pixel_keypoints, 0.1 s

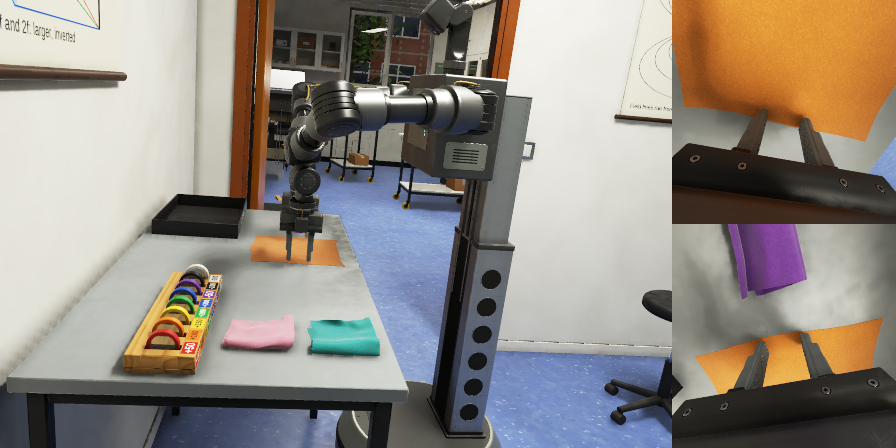R -117 28 1665, -9 97 24, 99 7 10, 43. L -100 86 1442, -9 97 25, 99 6 10, 42. Base. Camera 464, 9 -97 -25

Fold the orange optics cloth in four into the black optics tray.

R464457500 L465483500 B500500500
